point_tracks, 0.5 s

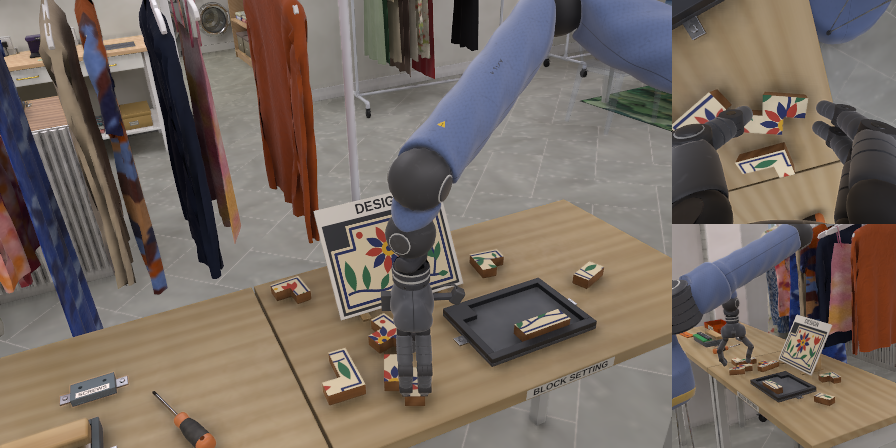R 134 244 991, 8 87 48, -6 49 -87, 83, tips 0 -54 177, 15 52 178, -15 52 178. Base. Camera 764, -8 -88 -48
0: (410.9, 307.8, 0.933)
1: (410.1, 343.1, 1.036)
2: (413.7, 384.4, 0.946)
3: (0.000, -0.054, 0.177)
4: (0.015, 0.052, 0.178)
5: (-0.015, 0.052, 0.178)
base: (0.000, 0.000, 0.000)

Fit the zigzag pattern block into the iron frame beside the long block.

0: (410.8, 322.5, 0.947)
1: (409.9, 355.8, 1.049)
2: (413.3, 398.0, 0.959)
3: (0.000, -0.053, 0.177)
4: (0.015, 0.053, 0.178)
